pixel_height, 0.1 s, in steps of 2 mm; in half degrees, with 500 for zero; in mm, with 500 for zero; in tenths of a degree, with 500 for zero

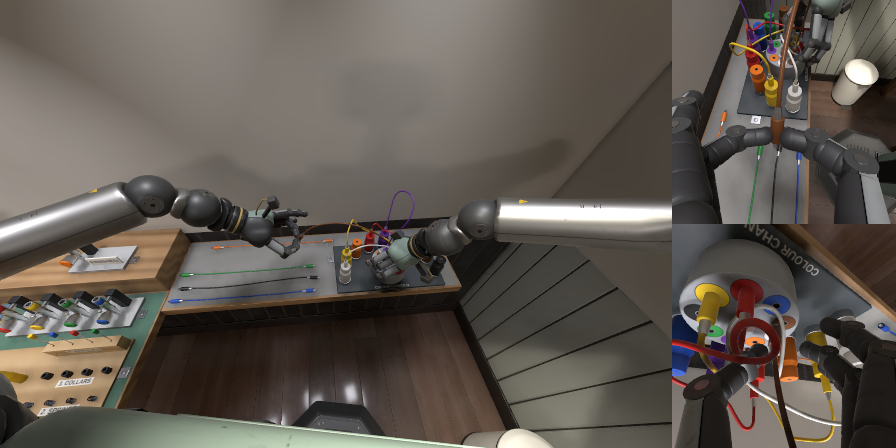R 140 568 396, -39 85 35, -71 -3 -70, 29, tips 0 -24 145, 23 41 147, 0 23 147, -23 41 147. L -94 457 375, 77 62 14, 14 6 -99, 5, tips 0 6 129, 23 -79 145, 0 -17 130, -23 -89 140. Base. Camera 1513, 0 72 69, 100 0 0

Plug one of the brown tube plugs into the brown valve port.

R383257477500500500501t500500500i500500500m500500500r500500500 L298240528500500500495t500484487i500500500m500527482r500500500 B500500500
